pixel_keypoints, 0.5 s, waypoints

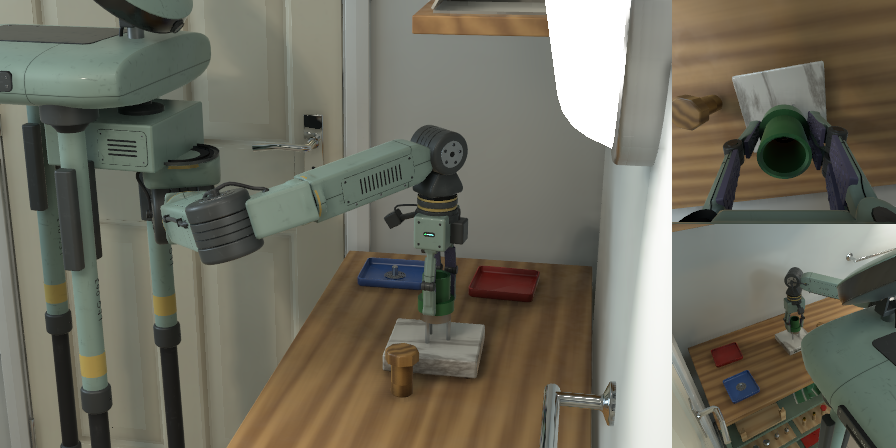R 161 118 1758, 1 95 32, 37 -30 88, 58. Base. Camera 776, -1 -95 -32

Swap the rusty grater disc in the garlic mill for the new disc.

R599502500589622497607594502 B500500500
